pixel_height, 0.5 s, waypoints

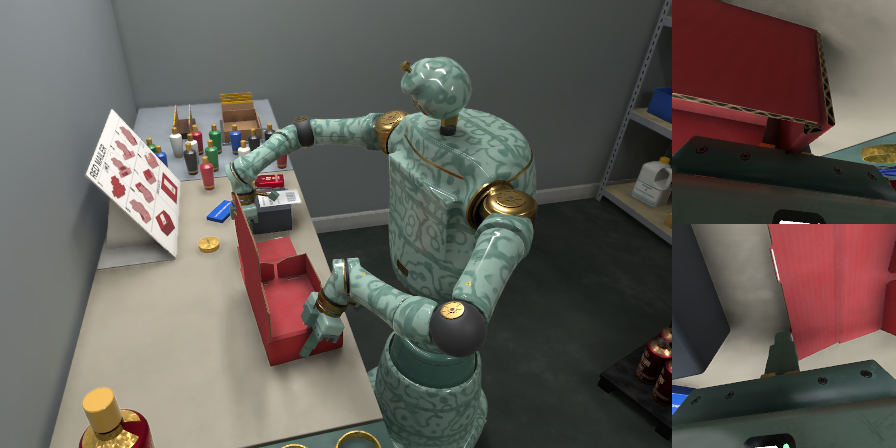R -249 842 1175, 5 99 -16, 34 -17 -93, 0. L -65 850 764, -45 88 -16, 34 0 -94, 10. Base. Camera 875, 0 56 83, 100 -1 0

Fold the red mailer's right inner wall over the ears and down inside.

R251237071467500487500 L303351017500501503491 B500500500
